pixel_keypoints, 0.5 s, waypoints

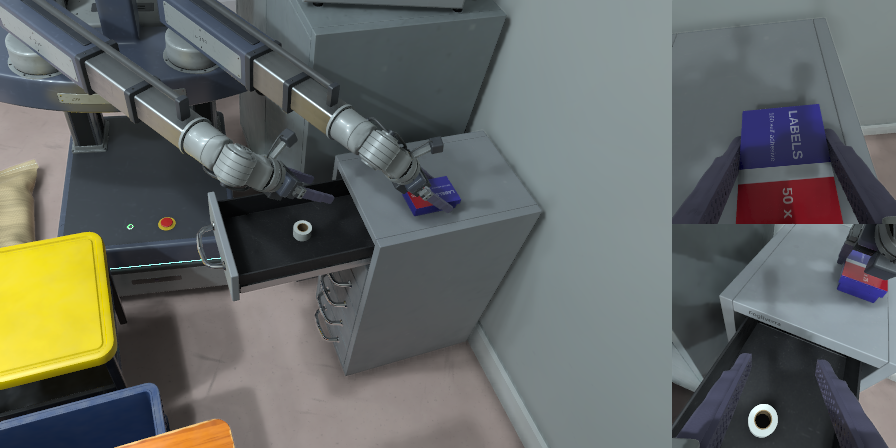R -38 -74 1192, 59 13 80, 60 60 -53, 62. L 225 -66 1241, 60 30 74, 32 75 -58, 72. Camera 1533, 10 -63 -77

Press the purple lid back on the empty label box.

R443435506 L572428506610483504590434507
